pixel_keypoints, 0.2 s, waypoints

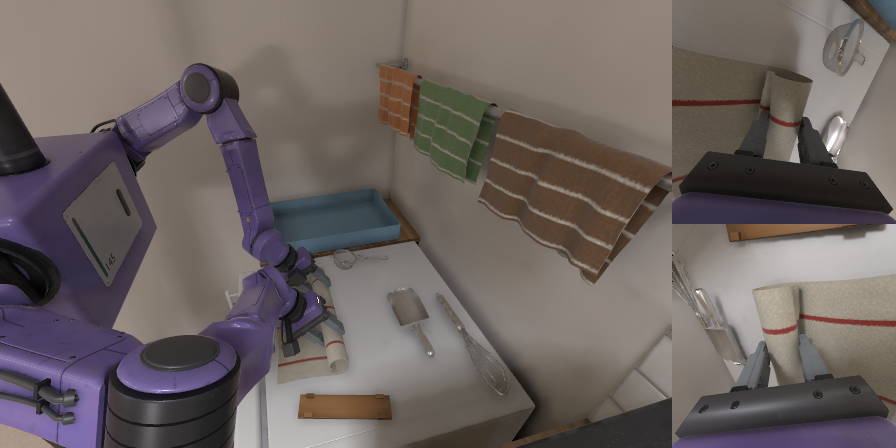R -13 248 702, 58 59 56, -79 59 19, 41. L -45 165 824, 58 59 56, 79 -59 -18, 41. Base. Camera 644, -2 -82 -57

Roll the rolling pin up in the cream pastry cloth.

R456630503500654502483671501 L450560501488584500473601499 B500500500
